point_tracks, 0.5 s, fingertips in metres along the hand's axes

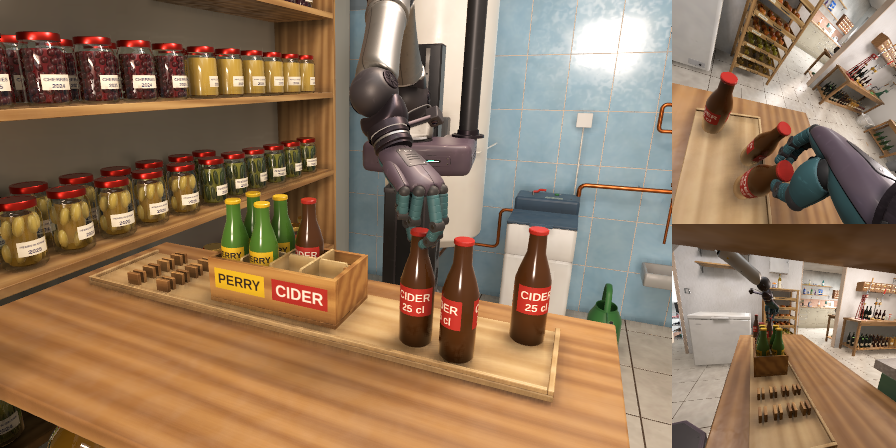R 128 19 730, 1 96 28, 48 25 -84, 20, tips 15 27 124, 23 62 126, 7 63 125, -9 40 59, -21 40 54. Camera 410, 0 -96 -28
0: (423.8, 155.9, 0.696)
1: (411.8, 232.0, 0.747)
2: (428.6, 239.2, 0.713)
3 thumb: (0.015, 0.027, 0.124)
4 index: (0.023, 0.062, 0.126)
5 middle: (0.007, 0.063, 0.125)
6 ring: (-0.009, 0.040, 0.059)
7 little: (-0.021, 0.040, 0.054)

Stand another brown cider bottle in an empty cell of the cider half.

0: (423.0, 151.3, 0.694)
1: (414.0, 229.0, 0.739)
2: (424.6, 233.5, 0.718)
3 thumb: (0.016, 0.042, 0.120)
4 index: (0.022, 0.052, 0.122)
5 middle: (0.006, 0.054, 0.122)
6 ring: (-0.010, 0.042, 0.057)
7 little: (-0.021, 0.042, 0.051)
